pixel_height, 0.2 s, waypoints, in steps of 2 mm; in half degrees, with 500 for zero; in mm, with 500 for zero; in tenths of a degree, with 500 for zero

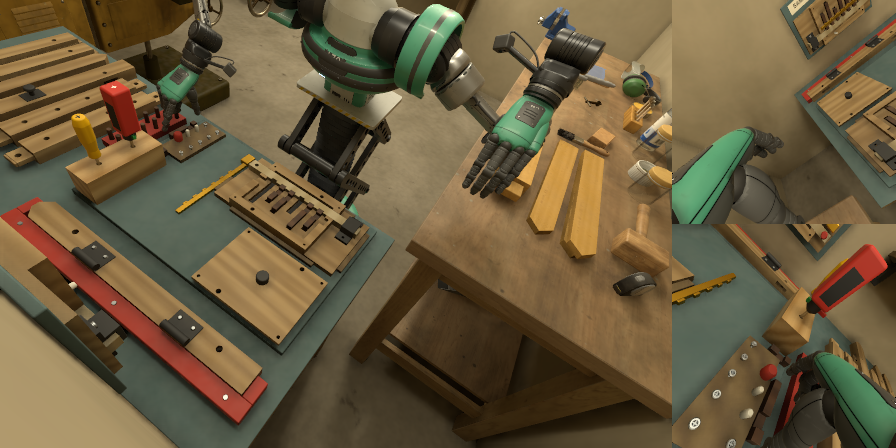R -294 649 819, -7 100 4, -55 0 -84, 67, tips 15 -9 124, 15 102 125, 6 44 74, -10 40 66, -21 39 60. L 352 374 479, 0 100 0, 56 0 83, 96, tips 15 12 123, 21 -106 124, 4 -106 125, -13 -107 122, -28 -104 102. Base. Camera 1515, 16 77 62, 98 -21 0

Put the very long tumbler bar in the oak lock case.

R182124422500500499499t500500500i500500500m500500500r500500500l500500500 L480167570 B500500500
